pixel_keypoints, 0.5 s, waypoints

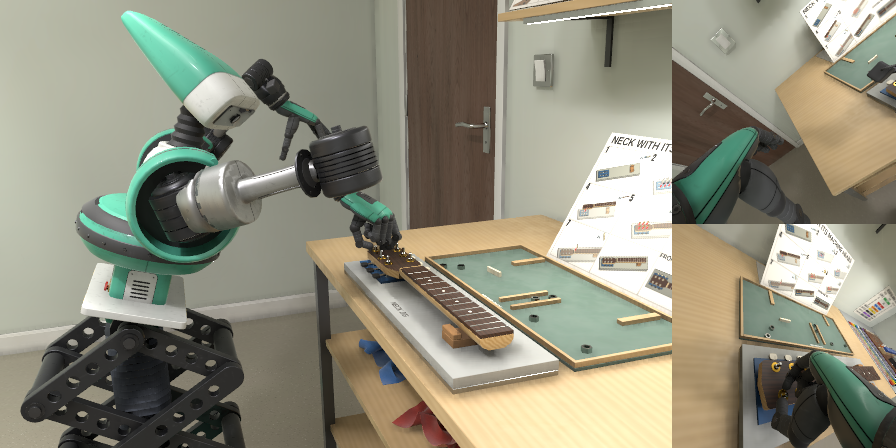R 84 59 1294, 5 97 24, 94 4 -35, 5, tips 18 32 107, 18 59 108, 6 45 65, -10 42 57, -22 42 52. L -73 -173 1542, 5 97 25, -96 11 -24, 96, tips 15 12 123, 21 -106 124, 4 -106 125, -13 -107 122, -28 -104 102. Base. Camera 432, -5 -97 -25

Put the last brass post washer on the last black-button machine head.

R538459501533543502547544500t500497500i500502500m500500500r500500500l500500500 L467321500 B500500500
